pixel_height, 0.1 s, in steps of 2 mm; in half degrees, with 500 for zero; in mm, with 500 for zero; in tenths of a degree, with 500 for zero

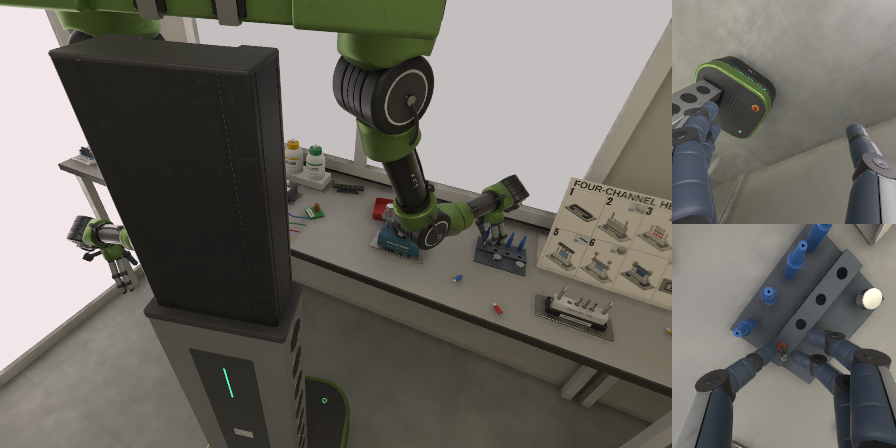R 537 763 894, 22 97 -4, 34 -12 -93, 21, tips 0 -16 145, 12 30 146, -12 15 146. L -657 899 821, 23 97 -8, -30 15 94, 126, tips 0 75 145, 12 -74 147, -12 -74 147. Base. Camera 1663, 2 63 78, 100 -4 0

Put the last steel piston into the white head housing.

R487239449500500500499t500502501i500500500m500498500 B500500500
